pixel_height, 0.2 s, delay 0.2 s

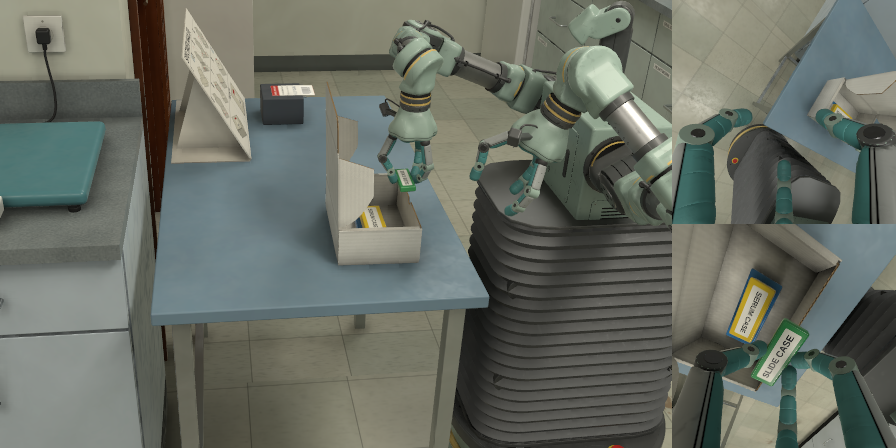R 169 736 1529, 0 100 0, 99 0 10, 24, tips 0 -30 147, 9 12 143, -9 12 142. L 294 620 1248, -43 90 10, -86 -44 26, 81, tips 0 49 147, 42 -24 147, -42 -24 147. Base. Camera 867, 1 49 87, 100 -3 0

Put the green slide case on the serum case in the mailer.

R379199078500500500486t500515495i498492497m502492497 L501188247500500500499t500501500i500501500m500499500 B500500500
